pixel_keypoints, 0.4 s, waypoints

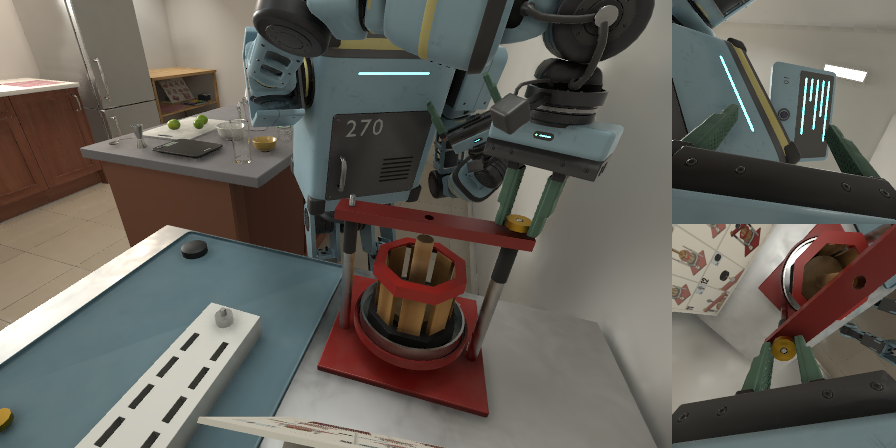R 225 -5 402, -3 87 50, -70 -38 61, 28. L 258 -274 696, -58 -69 -43, 77 -29 -57, 110. Base. Camera 1337, 3 -86 -50

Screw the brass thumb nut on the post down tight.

R717342500696510473668476524 L642373500
